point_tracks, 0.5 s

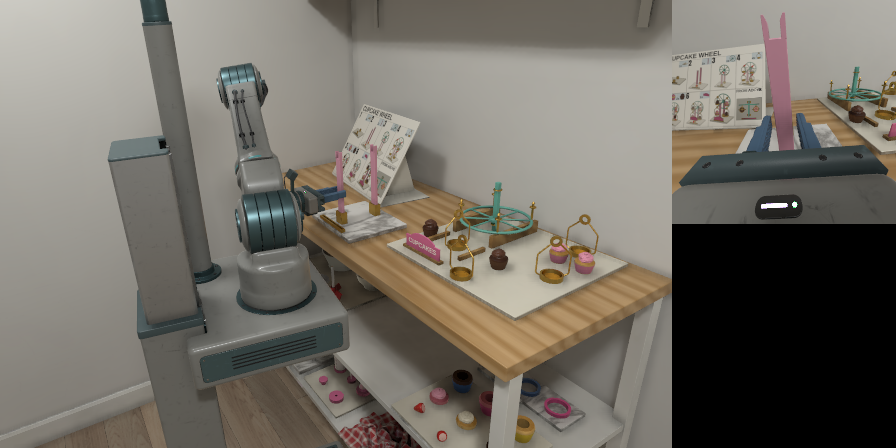R 7 -94 1462, 88 -24 41, 47 33 -82, 35. Base. Camera 1464, -5 -92 -39
0: (300.2, 200.1, 1.412)
1: (332.9, 188.6, 1.484)
2: (341.7, 193.8, 1.439)
base: (0.000, 0.000, 0.000)

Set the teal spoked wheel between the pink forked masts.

0: (284.7, 203.0, 1.382)
1: (318.9, 193.0, 1.456)
2: (327.5, 198.2, 1.411)
